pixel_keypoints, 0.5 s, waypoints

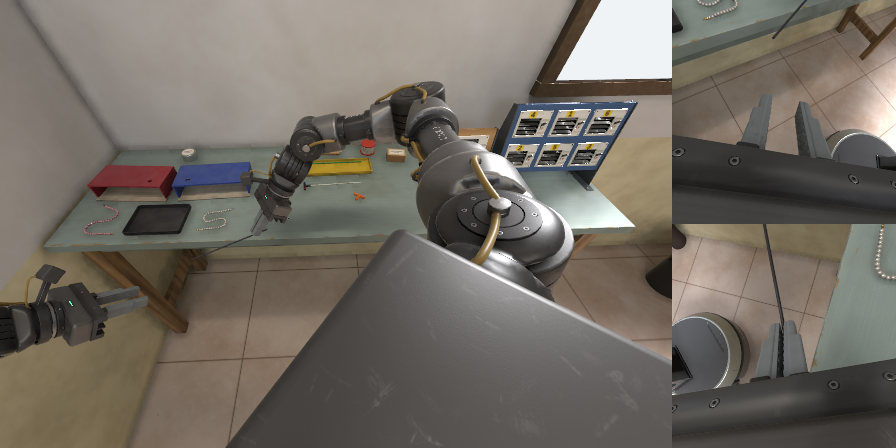R -212 16 736, -53 75 38, -50 -64 58, 3. L -419 153 579, 48 -6 88, 79 47 -40, 26. Camera 649, 0 -67 -75

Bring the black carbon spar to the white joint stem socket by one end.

R405477498389537491388531483 L243598604313605580307585584
